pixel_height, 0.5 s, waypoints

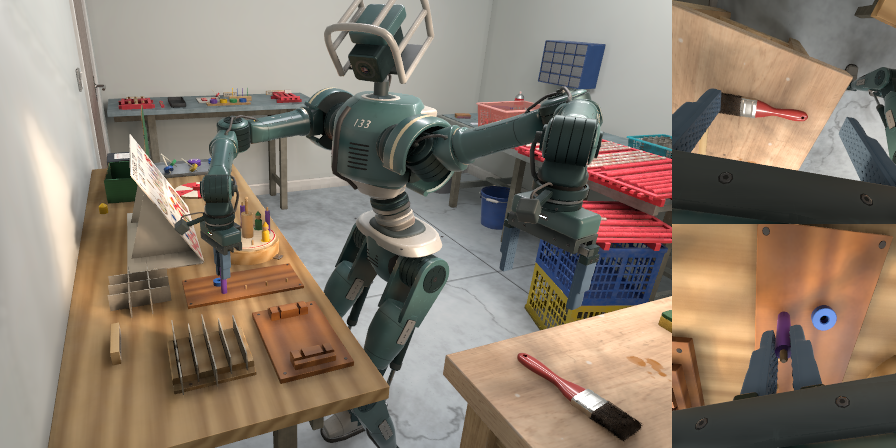R -249 577 1009, 0 100 1, -65 -1 76, 13. L 309 357 625, 0 100 0, -50 0 87, 110. Base. Camera 642, 1 40 91, 100 -3 0

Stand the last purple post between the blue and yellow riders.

R223261088500499500487 B500500500
